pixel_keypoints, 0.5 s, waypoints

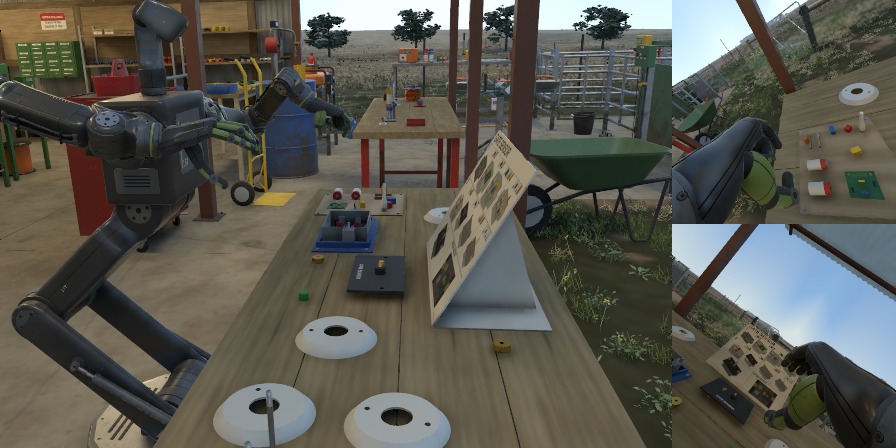R -176 -105 1106, 71 63 31, 69 -72 -11, 70, tips 15 5 125, 21 89 126, 4 89 125, -12 90 122, -27 91 108. L 1 -245 1811, 20 97 13, -96 23 -18, 23, tips 16 -21 106, 17 -73 108, 6 -44 75, -10 -40 66, -21 -39 60. Base. Camera 460, -3 -96 -29

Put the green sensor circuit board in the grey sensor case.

R349343500386436500417386500t500500500i500500500m500500500r500500500l500500500 L498365489494428502511424494t500500500i500499500m500500500r500500500l500500500 B500500500
